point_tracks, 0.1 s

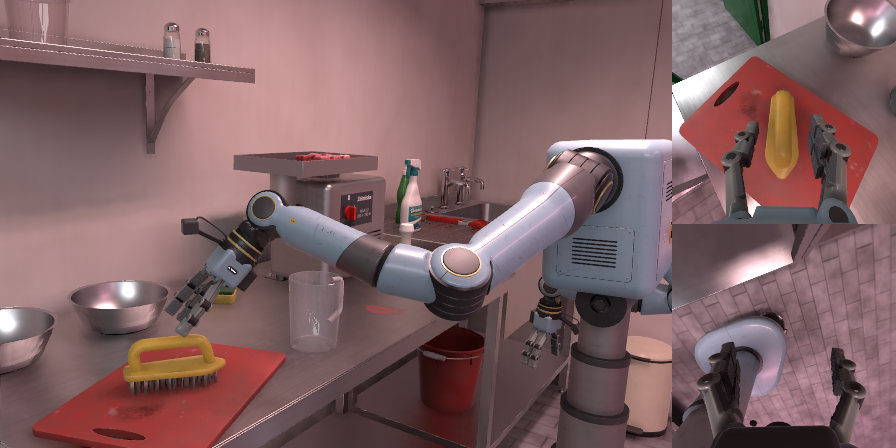R 577 382 1697, -5 97 25, 79 -12 61, 104. L -255 159 986, -64 76 -8, -34 -20 92, 64. Camera 1311, 4 -98 -18
0: (546.8, 319.7, 1.667)
1: (527.9, 365.1, 1.659)
2: (553.5, 354.0, 1.734)
10: (227.0, 264.2, 0.995)
11: (176.0, 312.1, 1.024)
12: (181.5, 330.0, 0.947)

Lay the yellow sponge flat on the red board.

0: (546.7, 319.7, 1.667)
1: (527.9, 365.1, 1.659)
2: (553.5, 354.0, 1.734)
10: (233.7, 236.6, 1.017)
11: (186.1, 287.0, 1.049)
12: (193.4, 302.1, 0.965)
